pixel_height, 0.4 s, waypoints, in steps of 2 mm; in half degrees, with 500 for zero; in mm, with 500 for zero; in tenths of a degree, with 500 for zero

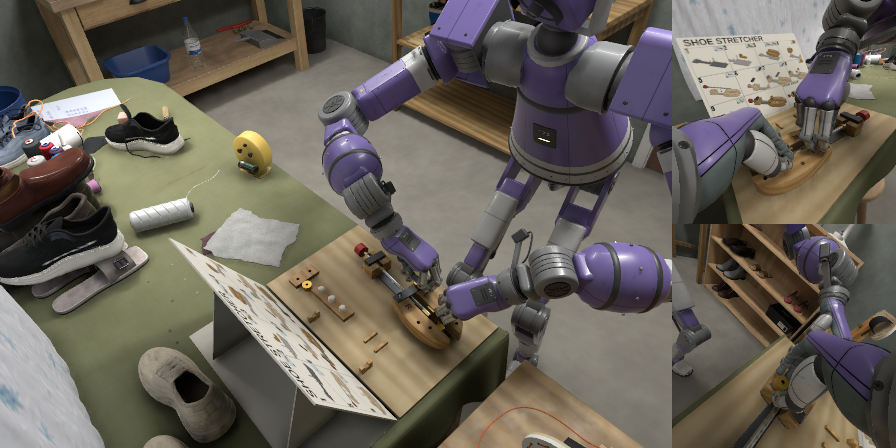R 109 793 669, 2 100 -2, 83 -3 -56, 25, tips 15 27 124, 24 67 125, 7 67 125, -10 40 65. L 157 792 603, -28 87 40, 93 14 34, 0, tips 15 -42 124, 22 -51 126, 4 -49 125, -11 -48 119. Base. Camera 1595, -5 68 73, 100 8 0

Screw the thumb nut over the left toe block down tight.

R418280401500397499499t500500500i500500500m500500500r500500500 L446306397501500499500t501496499i499504499m500500500r499496502
